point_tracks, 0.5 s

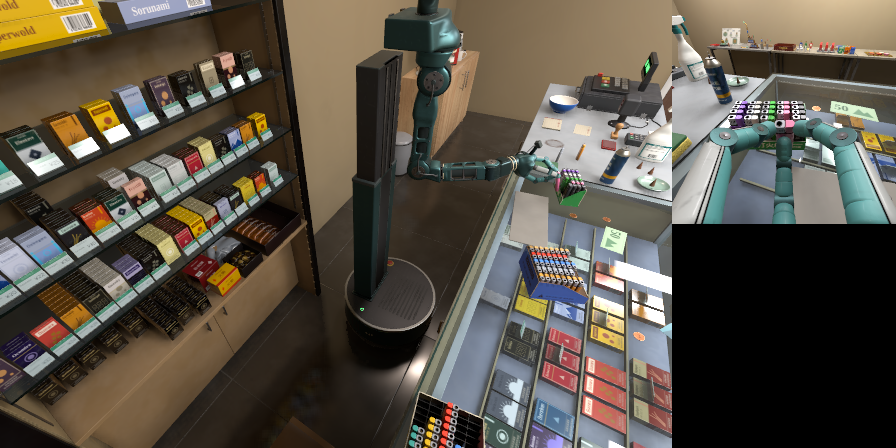R 828 -186 1230, 93 35 -5, -36 90 -26, 15, tips 0 -19 152, 18 10 152, -6 3 147. Base. Camera 1826, -5 -74 -67
0: (521.8, 163.2, 1.237)
1: (553.0, 170.2, 1.235)
2: (551.4, 178.0, 1.226)
3: (0.000, -0.019, 0.152)
4: (0.018, 0.010, 0.152)
5: (-0.006, 0.003, 0.147)
base: (0.000, 0.000, 0.000)

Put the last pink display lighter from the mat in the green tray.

0: (521.9, 163.3, 1.237)
1: (553.0, 170.9, 1.234)
2: (551.6, 177.4, 1.227)
3: (0.000, -0.011, 0.149)
4: (0.008, 0.004, 0.148)
5: (-0.022, 0.013, 0.152)
